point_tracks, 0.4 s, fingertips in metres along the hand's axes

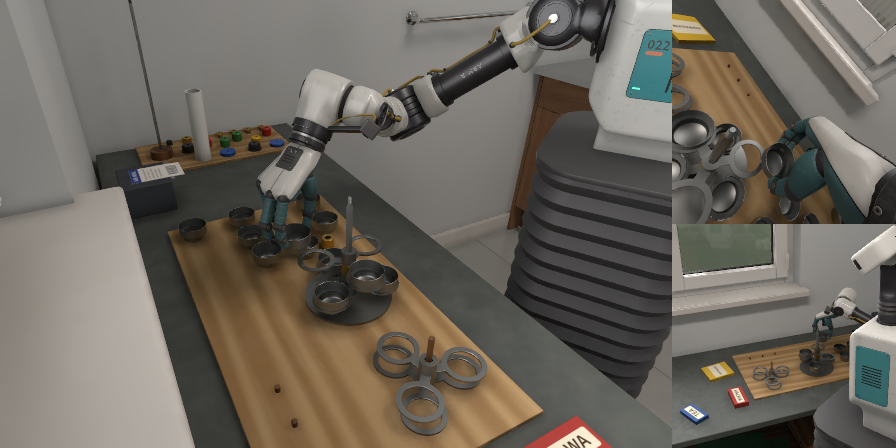R -70 12 769, 0 85 52, -61 41 -67, 48, tips 15 15 124, 24 78 125, 6 78 125, -10 43 56, -22 41 51. Base. Camera 1320, 0 -85 -52
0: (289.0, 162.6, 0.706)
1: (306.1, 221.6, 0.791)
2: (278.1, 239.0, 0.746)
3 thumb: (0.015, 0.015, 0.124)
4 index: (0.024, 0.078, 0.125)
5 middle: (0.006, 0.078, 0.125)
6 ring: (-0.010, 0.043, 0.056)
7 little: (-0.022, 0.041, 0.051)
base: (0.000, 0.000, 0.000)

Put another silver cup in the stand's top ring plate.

0: (312.3, 170.4, 0.691)
1: (324.2, 231.4, 0.772)
2: (303.4, 245.9, 0.736)
3 thumb: (0.016, 0.028, 0.123)
4 index: (0.023, 0.070, 0.124)
5 middle: (0.006, 0.073, 0.124)
6 ring: (-0.011, 0.043, 0.056)
7 little: (-0.022, 0.041, 0.050)
